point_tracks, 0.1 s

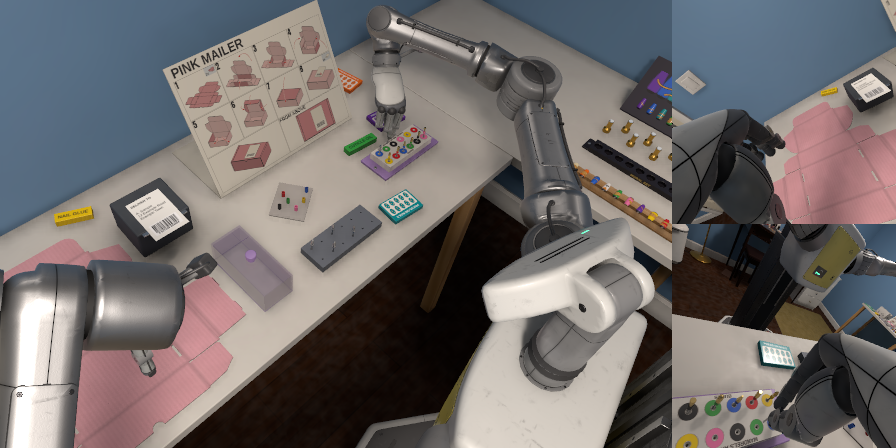R 126 -218 1318, -6 67 74, 9 74 -67, 0, tips 17 40 134, 18 58 136, 7 48 71, -11 46 63. L -270 136 689, -7 62 78, 83 48 -31, 104, tips 9 10 133, 25 -112 135, 6 -113 135, -11 -113 131. Camera 977, 7 -62 -78
0: (395.5, 86.4, 1.229)
1: (388.0, 127.2, 1.325)
2: (389.2, 132.6, 1.312)
3: (0.017, 0.040, 0.134)
4: (0.018, 0.058, 0.136)
5: (0.007, 0.048, 0.071)
6: (-0.011, 0.046, 0.063)
10: (88.1, 280.9, 0.595)
11: (151.7, 361.3, 0.670)
12: (80.5, 307.3, 0.708)
13: (0.009, 0.010, 0.133)
14: (0.025, -0.112, 0.135)
15: (0.006, -0.113, 0.135)
16: (-0.011, -0.113, 0.131)

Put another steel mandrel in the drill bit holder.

0: (395.2, 89.0, 1.233)
1: (387.6, 129.2, 1.330)
2: (388.9, 134.6, 1.316)
3: (0.018, 0.046, 0.133)
4: (0.019, 0.052, 0.134)
6: (-0.011, 0.046, 0.062)
10: (88.2, 281.4, 0.595)
11: (151.8, 361.7, 0.670)
12: (80.5, 307.5, 0.707)
